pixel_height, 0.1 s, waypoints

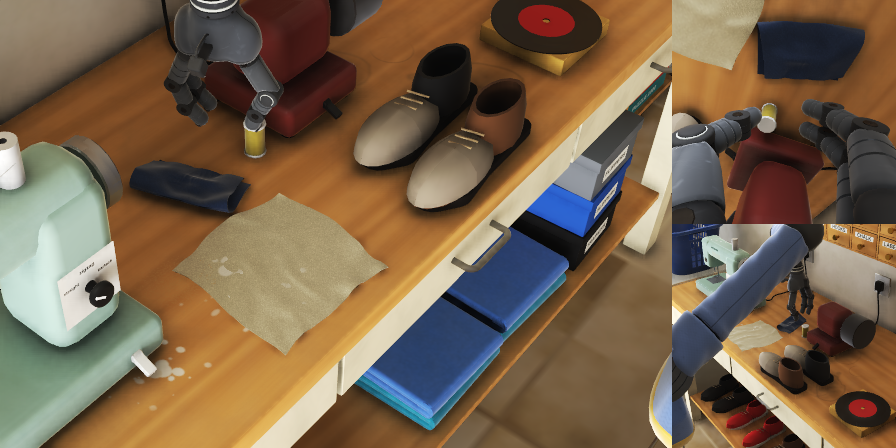R -114 934 1168, 3 99 10, -95 0 32, 47, tips 0 -39 177, 15 30 178, -15 31 178. Camera 1028, 2 70 72, 100 -3 0

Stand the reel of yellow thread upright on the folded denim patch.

R255101090499510500502t500503500i500505500m500504500
